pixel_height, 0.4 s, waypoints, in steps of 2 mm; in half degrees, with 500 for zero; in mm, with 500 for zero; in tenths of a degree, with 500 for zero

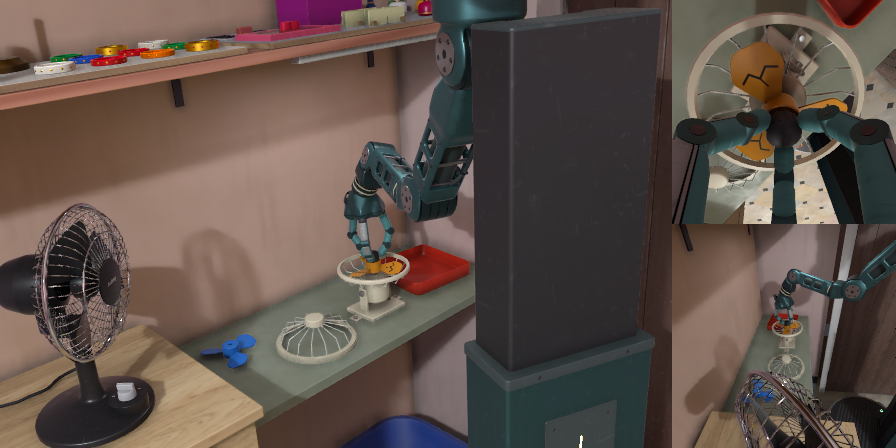R 33 619 1475, 10 99 -8, 74 -13 -66, 27, tips 0 -22 153, 19 11 152, -19 11 153. Base. Camera 1549, -3 34 94, 100 9 0

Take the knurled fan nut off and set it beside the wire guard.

R371252465500403500483t500512494i486492493m515492492
